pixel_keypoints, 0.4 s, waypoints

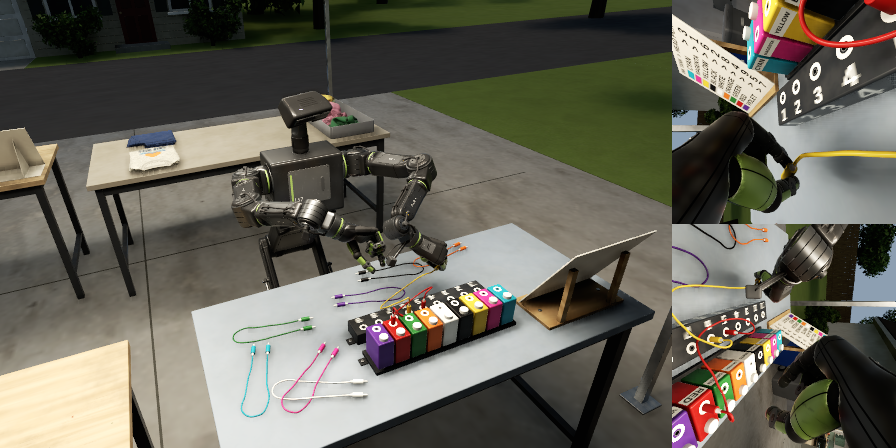R 108 110 1202, 52 85 -9, 71 -36 60, 12, tips 15 28 124, 15 66 125, 7 43 74, -10 40 66, -22 39 59. L 335 140 1483, 36 47 81, -83 -24 51, 1, tips 15 -35 124, 17 -57 125, 7 -45 63, -10 -43 56, -22 -42 51. Base. Camera 935, -4 -87 -49

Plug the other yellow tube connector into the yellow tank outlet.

R518502501538562503544556499t500500500i500500500m500500500r500500500l501500499 L600520491600557480604558484t502484494i502514494m500500500r500500500l501501501 B500500500
